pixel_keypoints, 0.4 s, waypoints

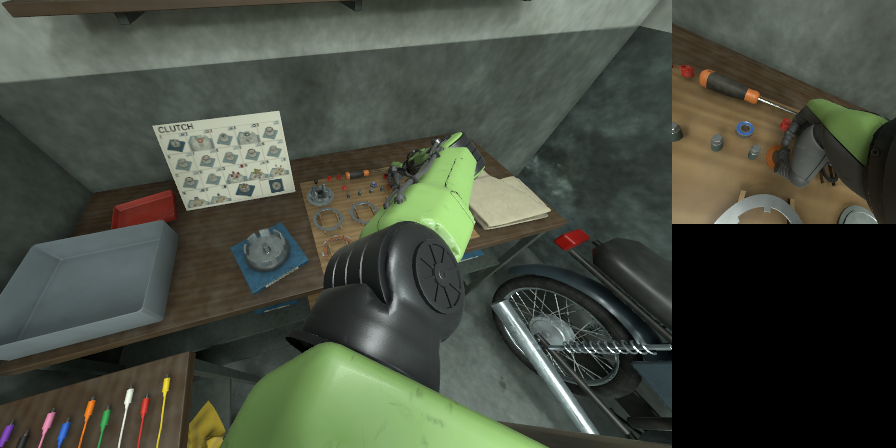R 225 -165 930, -15 59 79, -5 -80 59, 0, tips 18 35 106, 19 54 108, 6 44 69, -10 41 60. Base. Head -66 52. Camera 653, 0 -61 -79

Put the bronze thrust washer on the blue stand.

R570391479559432480557427480t500502499i500497498m500500500r500500500 B500500500
